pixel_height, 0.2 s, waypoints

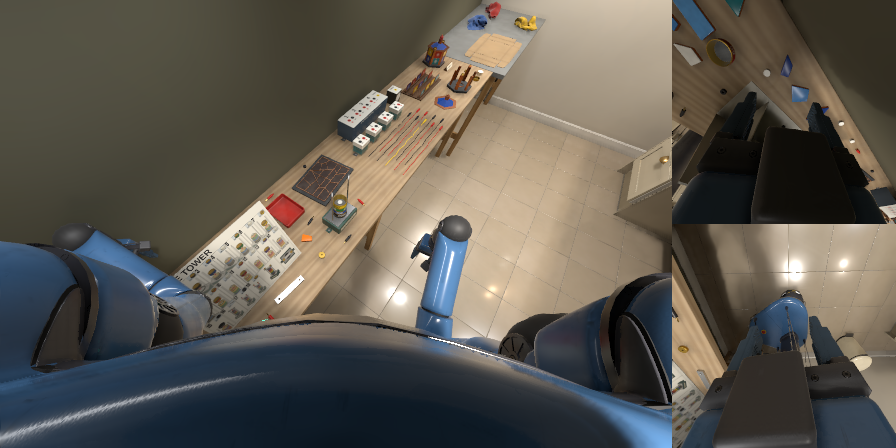R 309 741 270, 0 100 0, 88 0 -47, 69. L -616 707 229, 1 100 0, -4 0 100, 75. Base. Camera 909, 0 87 48, 100 0 0

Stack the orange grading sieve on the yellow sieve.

R424258168499501500500 L131283191500485501500 B500500500
